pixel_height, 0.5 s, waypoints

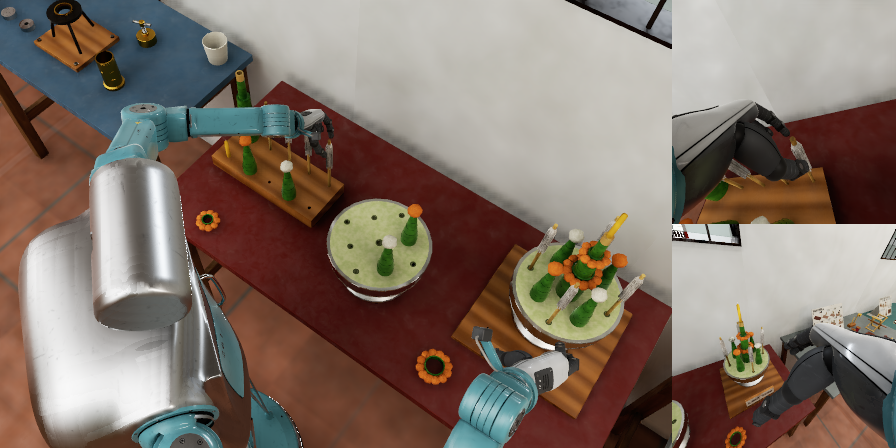R 310 981 351, -3 82 58, 100 0 4, 96, tips 15 -12 123, 21 106 124, 4 106 125. L -12 1308 1017, 34 93 -10, -28 0 -96, 29, tips 22 -15 124, 21 -78 126, 5 -40 64. Camera 1533, 1 86 51, 100 -1 0

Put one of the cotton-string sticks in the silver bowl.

R523351552t500500500 L325146212500500500501t500500500i500499500m500500500
